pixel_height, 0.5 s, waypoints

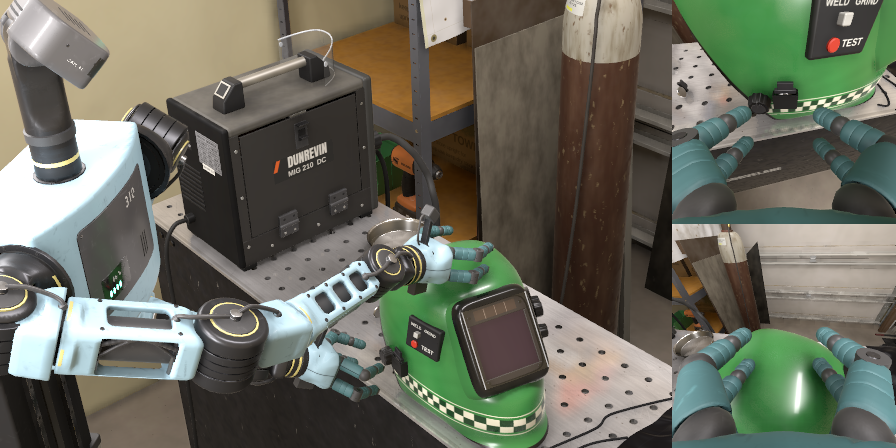R 141 916 1428, 66 30 69, 72 2 -69, 64, tips 19 -40 131, 19 40 131, -19 40 131, -19 -41 130. L -25 1094 1366, 80 47 37, 42 0 -91, 56, tips 20 34 119, 19 -39 124, -19 -41 126, -19 39 124. Camera 1181, -4 51 86, 100 7 0

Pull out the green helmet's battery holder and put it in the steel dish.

R463252259500500501501t500500500i500500500m500494500r500499501 L383365079500500500477t499490490i500514485m500516484r500485486
